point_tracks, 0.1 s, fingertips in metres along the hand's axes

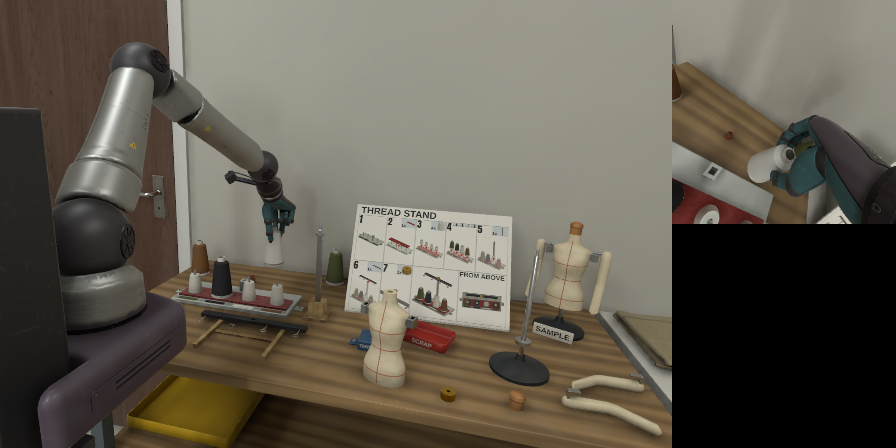R -174 31 1215, -4 97 25, 25 -23 94, 32, tips 15 22 124, 24 70 125, 6 69 125, -10 41 57, -22 41 52. Base. Camera 507, 5 -97 -24
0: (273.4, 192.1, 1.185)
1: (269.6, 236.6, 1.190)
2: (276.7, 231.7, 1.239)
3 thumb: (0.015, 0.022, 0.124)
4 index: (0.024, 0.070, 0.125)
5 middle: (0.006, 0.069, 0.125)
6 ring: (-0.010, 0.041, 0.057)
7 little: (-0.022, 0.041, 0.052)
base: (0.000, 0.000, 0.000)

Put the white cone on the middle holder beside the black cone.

0: (258.4, 190.2, 1.131)
1: (255.4, 236.1, 1.143)
2: (261.2, 232.6, 1.178)
3 thumb: (0.018, 0.049, 0.116)
4 index: (0.022, 0.055, 0.121)
5 middle: (0.006, 0.057, 0.120)
6 ring: (-0.011, 0.042, 0.056)
7 little: (-0.021, 0.041, 0.051)
